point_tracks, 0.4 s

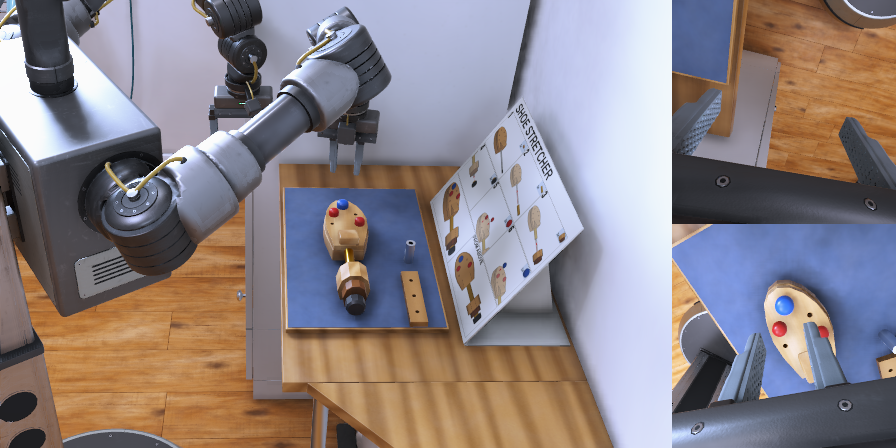R 18 -112 1638, -6 79 61, 99 13 -7, 35. L -182 -161 1688, -4 79 62, -100 1 -8, 104. Base. Camera 1057, 6 -79 -61
0: (348.7, 111.6, 1.566)
1: (330.4, 163.7, 1.640)
2: (358.3, 167.2, 1.637)
10: (242.5, 89.9, 1.614)
11: (212.7, 142.9, 1.683)
12: (275.1, 142.8, 1.693)
base: (0.000, 0.000, 0.000)

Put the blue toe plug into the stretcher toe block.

0: (351.5, 84.4, 1.531)
1: (332.7, 138.9, 1.606)
2: (361.1, 142.4, 1.602)
10: (242.6, 89.9, 1.614)
11: (212.8, 142.9, 1.683)
12: (275.2, 142.8, 1.693)
